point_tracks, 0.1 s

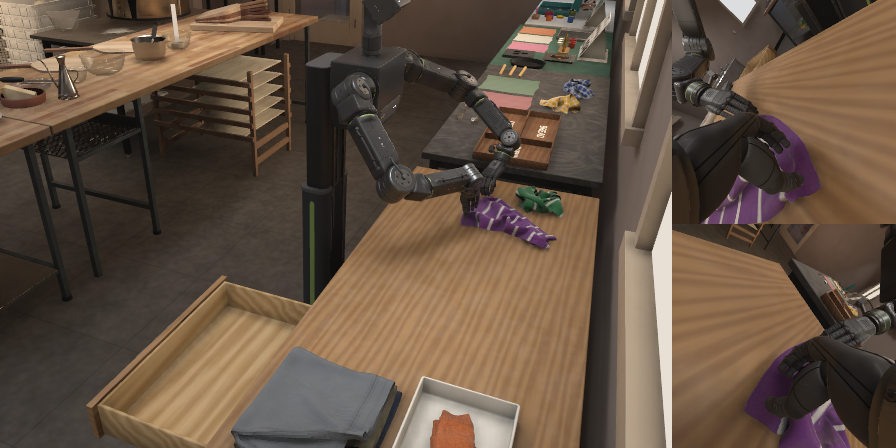R 451 -42 2068, 9 88 47, 20 -48 85, 36, tips 12 15 104, 18 63 105, 3 64 105, -10 64 102, -23 65 92. L 567 -124 2216, 4 92 39, 79 -27 56, 36, tips 13 -15 105, 18 -63 106, 4 -64 105, -11 -64 102, -23 -65 92. Base. Camera 1836, 1 -87 -49
0: (465.1, 179.6, 2.011)
1: (464.5, 214.8, 2.044)
2: (464.7, 207.4, 2.091)
3: (0.012, 0.015, 0.104)
4: (0.018, 0.063, 0.105)
5: (0.003, 0.064, 0.105)
6: (-0.010, 0.064, 0.102)
7: (-0.023, 0.065, 0.092)
10: (489.0, 158.7, 2.169)
11: (491.8, 187.9, 2.232)
12: (482.1, 191.5, 2.200)
13: (0.013, -0.015, 0.105)
14: (0.018, -0.063, 0.106)
15: (0.004, -0.064, 0.105)
16: (-0.011, -0.064, 0.102)
17: (-0.023, -0.065, 0.092)
base: (0.000, 0.000, 0.000)

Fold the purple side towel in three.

0: (465.0, 180.2, 2.012)
1: (464.4, 215.4, 2.045)
2: (464.6, 208.0, 2.092)
3: (0.013, 0.015, 0.104)
10: (488.9, 159.2, 2.170)
11: (491.8, 188.3, 2.233)
12: (482.1, 191.9, 2.202)
13: (0.013, -0.015, 0.104)
14: (0.018, -0.064, 0.105)
15: (0.003, -0.064, 0.106)
